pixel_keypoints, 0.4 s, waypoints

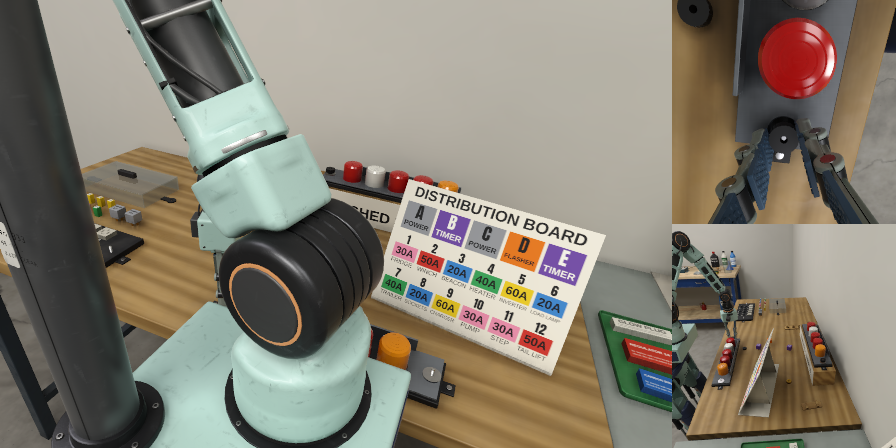R -209 131 769, -8 87 49, 3 49 -87, 25. Base. Camera 558, 8 -87 -49

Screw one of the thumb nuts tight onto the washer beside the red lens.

R387520499398593493383607507 B500500500
